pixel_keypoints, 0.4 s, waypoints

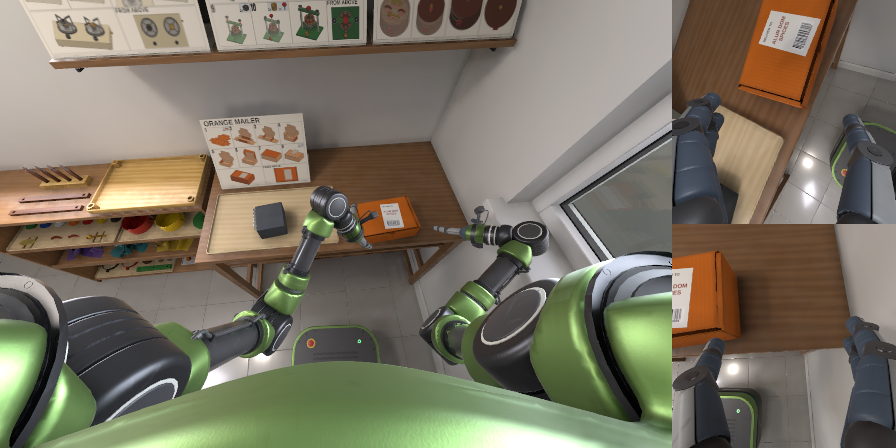R 439 8 820, -7 -18 98, 99 -11 5, 126, tips 0 -75 145, 12 72 147, -12 73 147. L 83 9 759, 33 -2 95, 39 91 -12, 126, tips 0 74 146, 12 -73 146, -12 -73 147. Base. Head -2 60. Camera 1665, 0 -50 -87

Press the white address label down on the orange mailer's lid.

R640512499t500500500i500500500m500500500 L500514470518533487502477464t500500500i500500500m500500500 B500500500 E499499
